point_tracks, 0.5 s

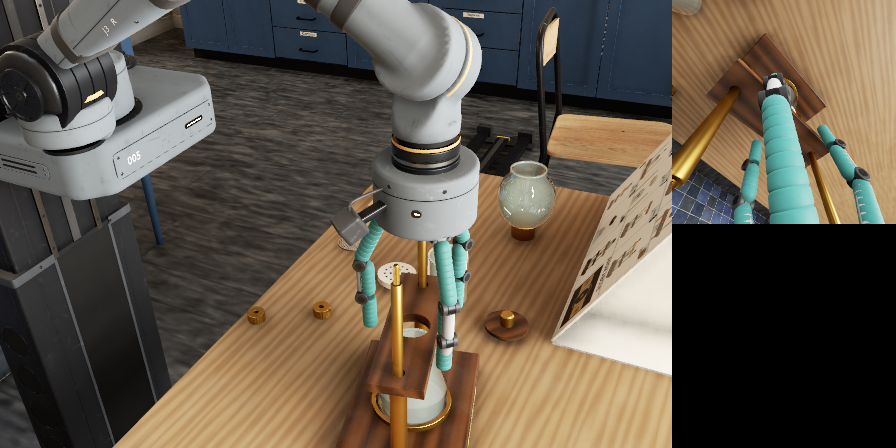R 94 109 764, 5 85 52, 96 9 -25, 101. Camera 638, -6 -85 -52
0: (423.4, 229.7, 0.702)
1: (367.4, 317.4, 0.779)
2: (478.9, 331.6, 0.749)

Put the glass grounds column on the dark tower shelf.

0: (421.4, 191.5, 0.696)
1: (370.1, 285.1, 0.774)
2: (481.8, 298.5, 0.735)
